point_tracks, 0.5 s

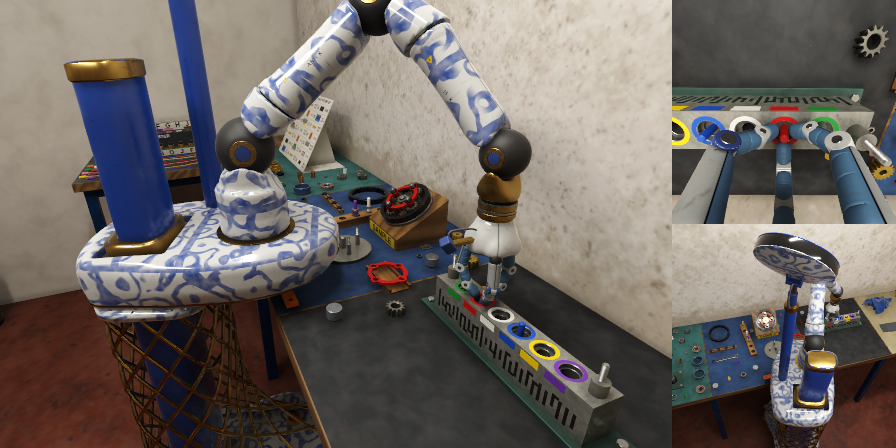R 264 123 708, 3 91 41, 16 -41 90, 16, tips 0 -16 146, 14 8 147, -14 8 146. Base. Camera 509, -4 -91 -41
0: (492.3, 231.1, 0.658)
1: (485.3, 298.0, 0.691)
2: (481.7, 286.5, 0.724)
3: (0.000, -0.016, 0.146)
4: (0.014, 0.008, 0.147)
5: (-0.014, 0.008, 0.146)
base: (0.000, 0.000, 0.000)

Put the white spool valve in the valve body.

0: (489.5, 200.3, 0.655)
1: (483.0, 270.6, 0.683)
2: (478.6, 257.4, 0.725)
3: (0.000, -0.021, 0.146)
4: (0.018, 0.011, 0.147)
5: (-0.019, 0.011, 0.147)
